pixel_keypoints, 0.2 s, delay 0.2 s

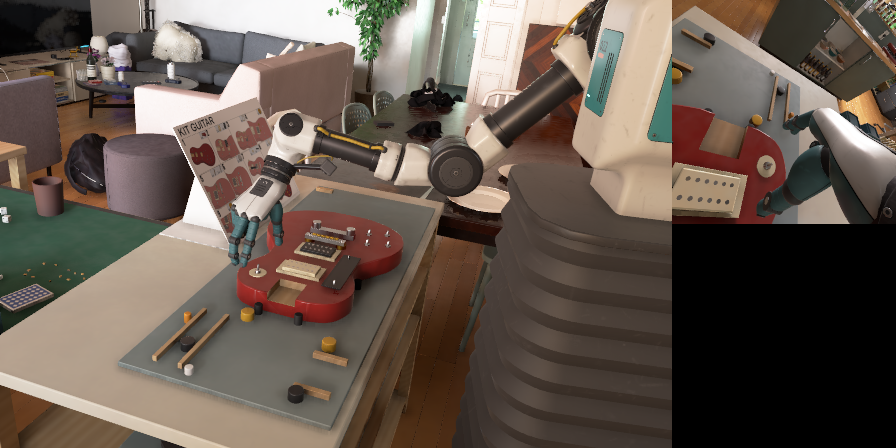R -146 49 1114, -9 91 40, -54 29 -79, 96, tips 15 -12 123, 23 104 125, 6 105 125, -10 40 66, -21 39 59. Base. Camera 604, 9 -91 -40

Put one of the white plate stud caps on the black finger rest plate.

R435441515449517504414538525t500517501i501489500m500488500r500500500l500500500 B500500500
